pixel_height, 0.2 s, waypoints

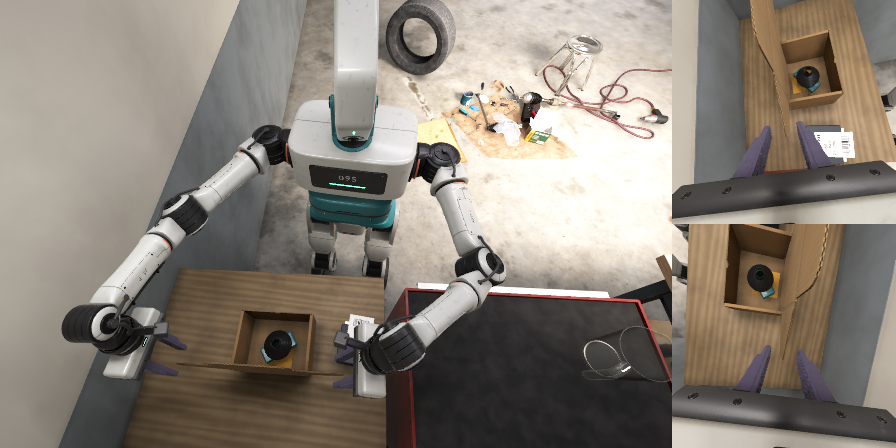R -400 776 67, 10 99 -13, -7 -13 -99, 46. L -11 779 41, -41 91 -10, 5 13 99, 46. Base. Camera 1058, -2 88 48, 100 3 0

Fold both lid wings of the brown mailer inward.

R174358282499500500500 L339370279 B500500500
